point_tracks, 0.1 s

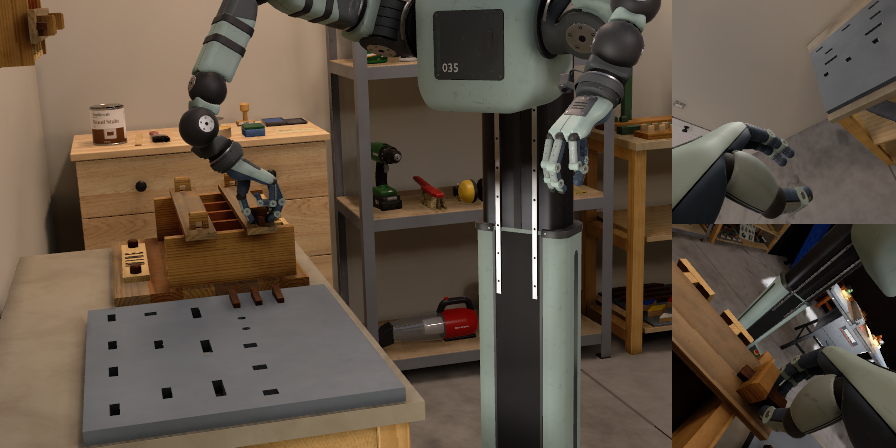R -138 -14 1823, 7 97 23, 97 -12 21, 23, tips 12 21 104, 20 57 106, 5 57 105, -9 34 55. L 318 -59 1360, 5 97 23, 74 -19 65, 35, tips 13 -16 104, 20 -63 105, 5 -63 105, -8 -34 55. Base. Camera 540, -5 -97 -23
0: (253.9, 150.8, 1.795)
1: (248.1, 216.7, 1.818)
2: (271.3, 213.9, 1.827)
3: (0.012, 0.021, 0.104)
4: (0.020, 0.057, 0.106)
5: (0.005, 0.057, 0.105)
6: (-0.009, 0.034, 0.055)
10: (567.4, 92.3, 1.333)
11: (578.5, 177.0, 1.377)
12: (555.2, 183.3, 1.342)
13: (0.013, -0.016, 0.104)
14: (0.020, -0.063, 0.105)
15: (0.005, -0.063, 0.105)
16: (-0.008, -0.034, 0.055)
base: (0.000, 0.000, 0.000)

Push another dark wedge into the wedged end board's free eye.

0: (253.2, 146.9, 1.793)
1: (247.3, 212.9, 1.816)
2: (270.8, 210.1, 1.824)
5: (0.005, 0.056, 0.105)
6: (-0.009, 0.034, 0.056)
10: (567.4, 92.3, 1.333)
11: (578.5, 177.0, 1.377)
12: (555.3, 183.3, 1.342)
14: (0.020, -0.062, 0.105)
